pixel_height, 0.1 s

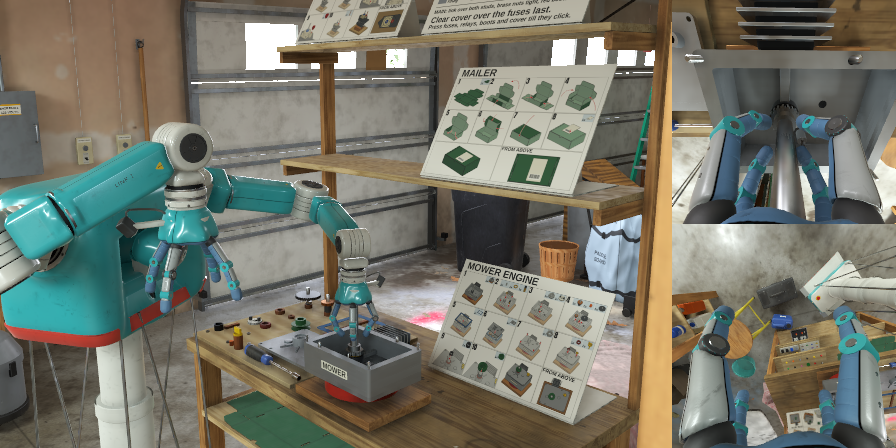R -220 308 981, 1 100 1, 32 -1 95, 126, tips 0 -73 123, 72 0 123, 0 72 123, -72 0 123. L 31 589 1525, 0 100 -1, 100 0 -7, 41, tips 0 27 123, 27 0 123, 0 -27 123, -27 0 123. Base. Camera 751, 0 21 98, 100 2 0

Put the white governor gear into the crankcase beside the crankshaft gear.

R192288443i500500500r500500500 L353327170500500500499i501500499m500500500r499500500 B500500500
